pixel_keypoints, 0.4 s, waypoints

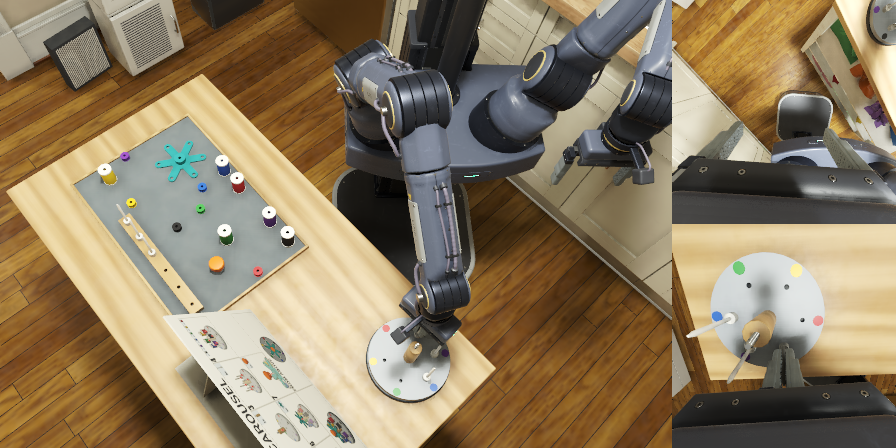R 172 213 1154, -4 45 89, -70 -65 30, 4. L 472 -87 1068, -5 45 89, -100 -1 -5, 110. Base. Camera 1185, 5 -45 -89

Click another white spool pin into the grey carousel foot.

R596626498591664497577645500 L780374500715429500782431500 B500500500
